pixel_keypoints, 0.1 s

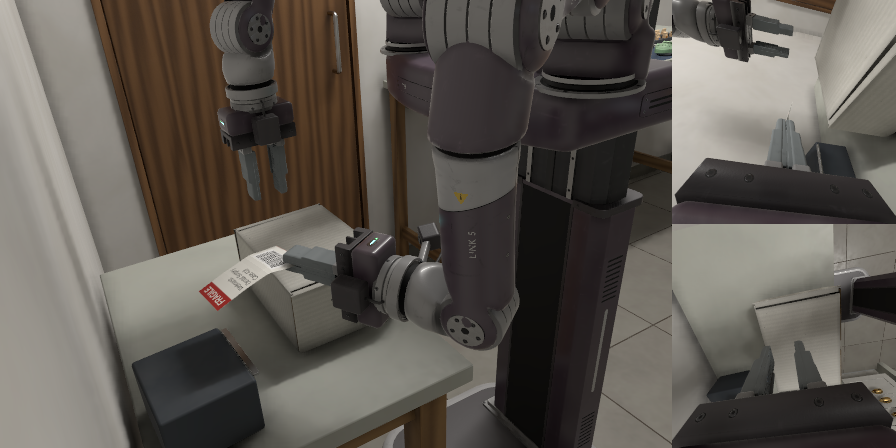R -102 -56 813, 9 88 46, 88 -29 38, 30. L -45 42 657, -83 -18 52, 9 89 46, 0. Base. Camera 1346, -8 -88 -46

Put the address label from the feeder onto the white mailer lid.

R418324500 L561562552478539549476519549 B500500500
